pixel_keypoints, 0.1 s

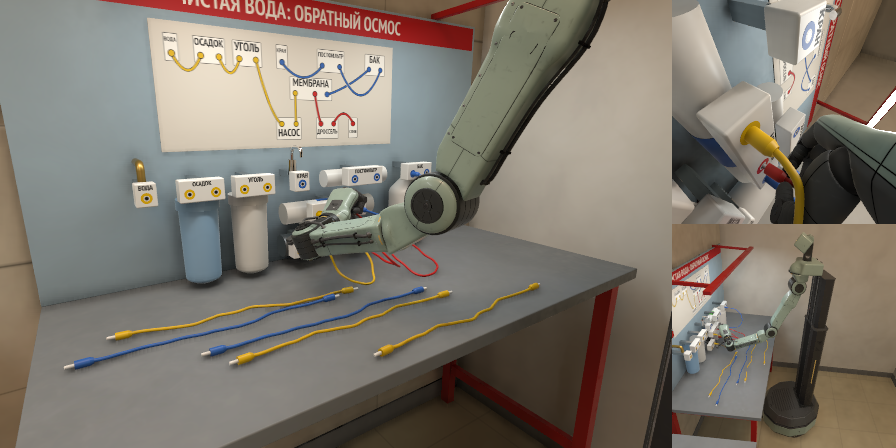R 54 -29 1128, 50 22 84, 12 -97 19, 0, tips 21 45 129, 24 72 132, 8 52 89, -13 49 79. Base. Camera 396, -1 -97 -24

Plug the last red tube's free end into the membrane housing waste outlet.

R497466501518490500518476502t504523485i506476485m500500496r500500496 B500500500
